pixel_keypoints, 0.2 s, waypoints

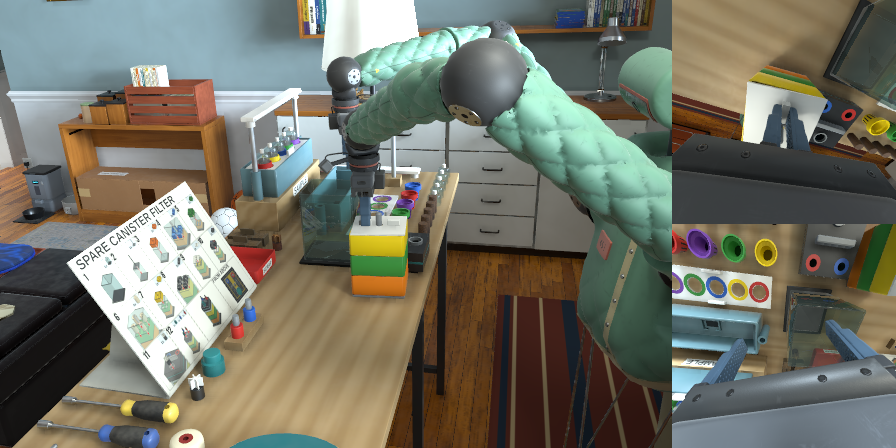R 32 -174 1606, 6 92 39, 7 39 -92, 110. L 67 -11 1407, 5 92 39, 14 -39 91, 9. Base. Camera 717, -5 -92 -39

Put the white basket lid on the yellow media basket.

R509330500510391489513406512 L527416500529487504528497496 B500500500
